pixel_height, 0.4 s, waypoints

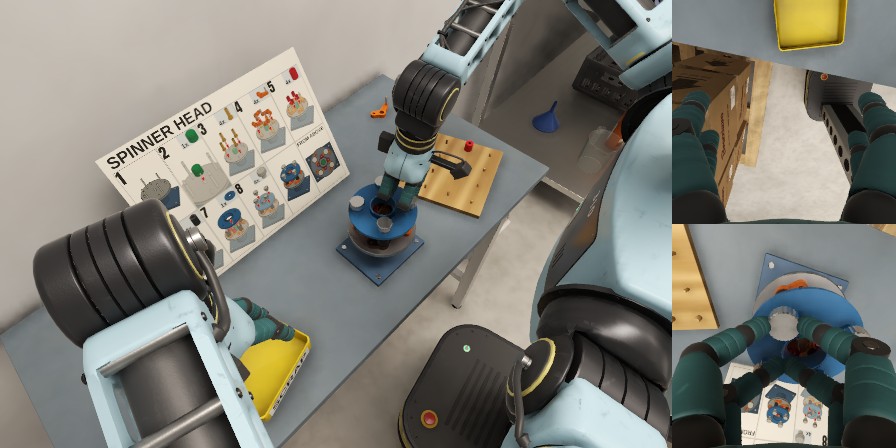R 85 574 452, -7 100 4, -47 0 -88, 18, tips 19 -17 130, 19 17 131, -19 6 126, -19 -5 127. L -126 423 109, 0 100 0, 57 0 82, 112, tips 19 66 131, 19 -66 131, -19 -66 131, -19 66 131. Base. Camera 739, -4 82 56, 100 5 0

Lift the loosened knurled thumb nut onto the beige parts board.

R401202166499365501485t499518493i500475488m500488493r500512493 L229374316500500500500 B500500500
